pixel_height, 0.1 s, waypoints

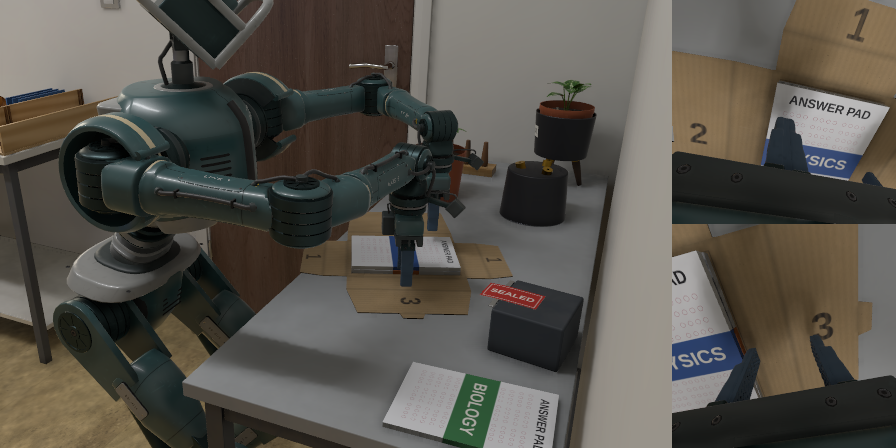R 131 533 1073, 0 100 0, -2 0 -100, 60. L 206 516 1258, 1 100 -1, -3 -1 -100, 0. Base. Camera 569, 0 38 92, 100 -1 0

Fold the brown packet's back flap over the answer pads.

R402281026499500500530 L478235049500501500501 B499500500
